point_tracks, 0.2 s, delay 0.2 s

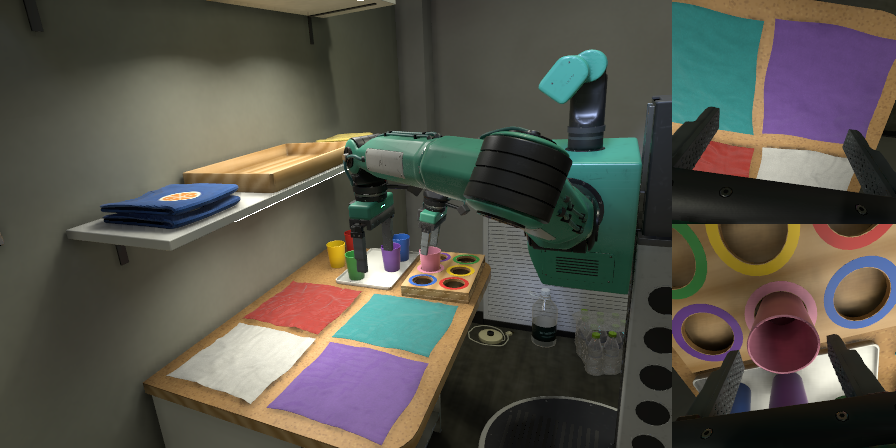R 283 67 1362, -5 93 38, -51 30 -80, 74. L 82 64 923, 10 95 30, -51 31 -80, 110. Base. Camera 601, -10 -95 -30
0: (433.5, 207.9, 1.316)
1: (433.6, 239.9, 1.399)
2: (422.8, 250.4, 1.324)
10: (370.3, 197.6, 0.887)
11: (360.2, 266.2, 0.871)
12: (388.1, 243.2, 0.975)
base: (0.000, 0.000, 0.000)

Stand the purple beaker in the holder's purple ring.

0: (419.9, 199.0, 1.335)
1: (420.8, 231.1, 1.418)
2: (409.5, 241.0, 1.342)
10: (370.3, 197.6, 0.887)
11: (360.2, 266.1, 0.871)
12: (388.1, 243.2, 0.975)
